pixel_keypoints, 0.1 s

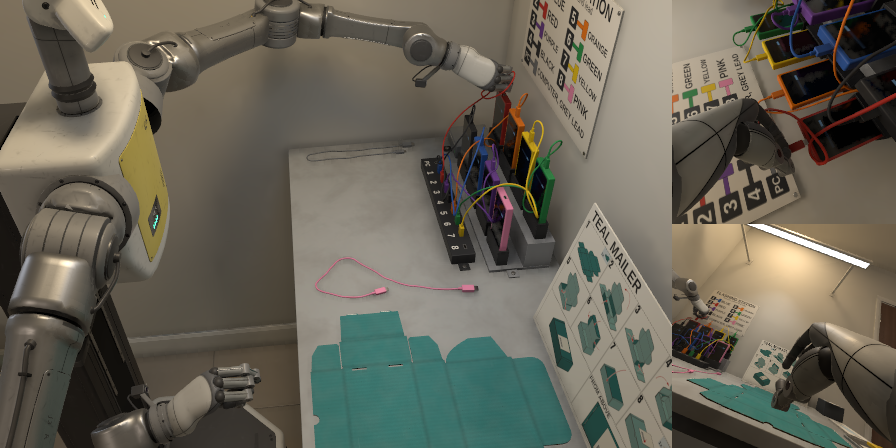R -138 277 1110, 83 6 55, 43 -70 -57, 9, tips 17 33 122, 18 68 124, 7 47 81, -11 44 71. L 401 -339 1526, 77 -6 63, -55 -56 62, 0, tips 19 -44 123, 19 -58 124, 7 -48 68, -11 -46 61. Base. Camera 1025, -4 -76 -65

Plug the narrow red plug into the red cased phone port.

R352747500t500500500i500500500m500500500r500500500 L636275498665279498671284498t505465477i508532473r500500500 B500500500
